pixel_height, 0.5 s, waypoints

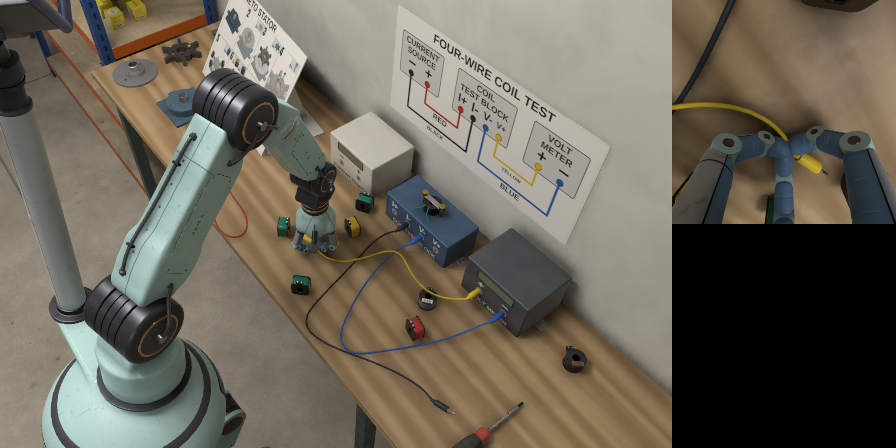R -48 1172 897, 1 100 1, -85 0 52, 0, tips 0 0 131, 9 7 131, -7 4 131. Base. Camera 1173, 0 77 64, 100 0 0

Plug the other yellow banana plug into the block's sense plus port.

R316233053500500500504t500513490i482488486m515492486 B500500500
